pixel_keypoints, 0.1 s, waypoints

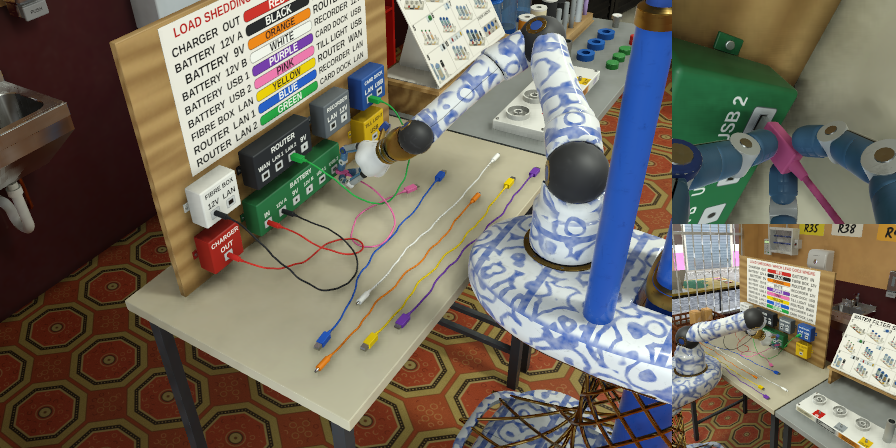R 22 -125 1684, -59 24 77, 52 84 13, 12, tips 0 -13 144, 13 7 145, -13 7 145. Base. Camera 975, -8 -80 -60

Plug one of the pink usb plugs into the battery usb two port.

R539398501505415501510428500t500501499i471495482m529494482 B500500500
